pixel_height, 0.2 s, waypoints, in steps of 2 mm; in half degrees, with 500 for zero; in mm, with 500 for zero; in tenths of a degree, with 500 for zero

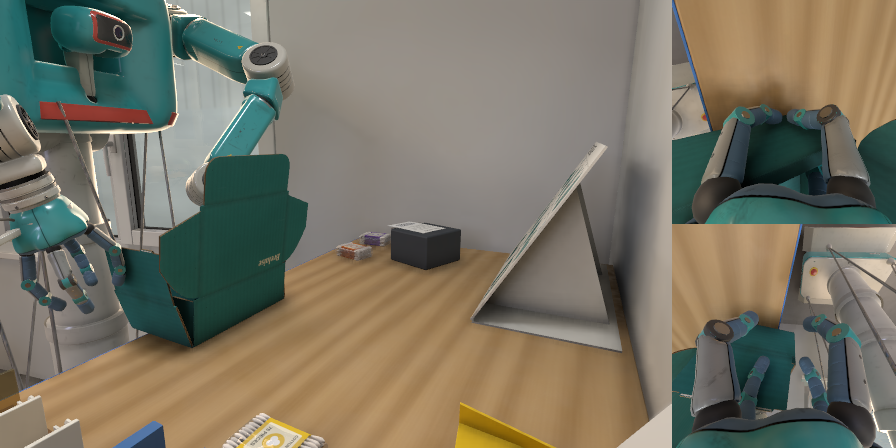R -335 184 508, 21 95 24, -45 -12 89, 67, tips 0 -44 125, 36 0 126, 0 36 125, -35 0 126. L -128 260 700, 46 89 -4, 86 -44 25, 16, tips 0 14 119, 12 0 119, 0 -16 119, -14 0 119. Base. Camera 1057, 0 20 98, 100 2 0

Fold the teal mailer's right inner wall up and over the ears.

R098283440502498504500t500500498i503500498m500503498r496500498 L269289396499500499485t500490494i490506494m502503499r507506496 B500500500
